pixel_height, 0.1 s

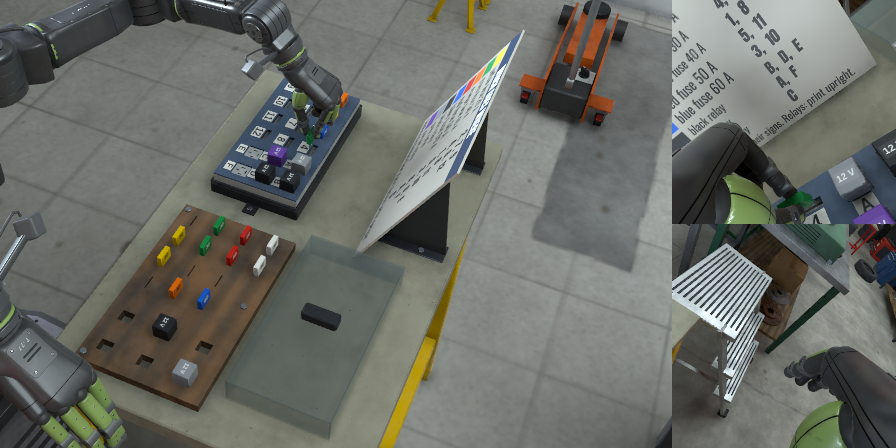R -225 856 494, 0 100 0, 90 0 -45, 96, tips 15 -12 123, 21 106 124, 4 106 125, -13 107 122, -28 104 102. L 37 1062 1202, -1 100 0, -94 -1 35, 1, tips 16 -33 125, 17 -51 125, 6 -45 63, -10 -43 56, -22 -42 51. Camera 1138, 5 73 68, 100 -7 0

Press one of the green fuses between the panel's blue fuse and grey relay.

R069412283 L315135067501500502499t502486496i501507497m500500500r500500500l500500500
